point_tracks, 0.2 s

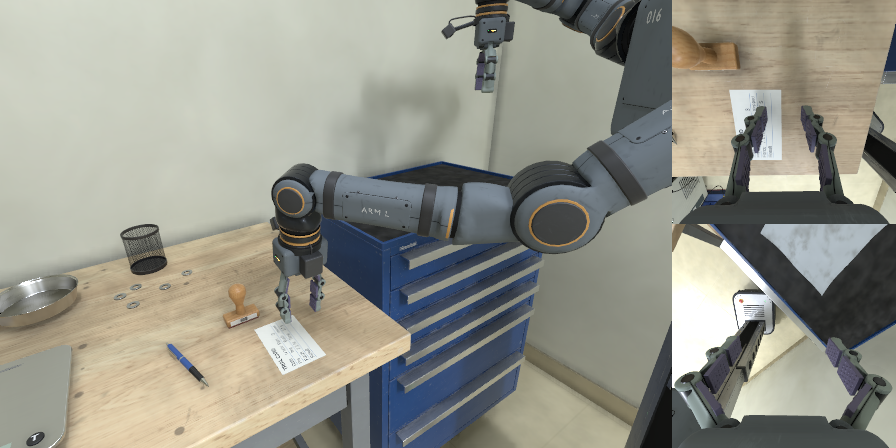R 338 -304 827, 5 92 38, 22 -38 90, 106. L -63 147 643, -4 85 52, 84 -25 48, 46. Camera 416, -5 -92 -38
0: (488.2, 31.7, 0.781)
1: (486.5, 92.1, 0.770)
2: (478.5, 89.2, 0.883)
10: (299.2, 250.4, 0.581)
11: (315.7, 298.8, 0.659)
12: (282.8, 311.9, 0.628)

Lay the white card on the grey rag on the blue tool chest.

0: (488.2, 31.8, 0.781)
1: (486.5, 92.3, 0.770)
2: (478.5, 89.3, 0.883)
10: (296.7, 251.3, 0.579)
11: (313.4, 299.9, 0.657)
12: (280.1, 312.9, 0.625)
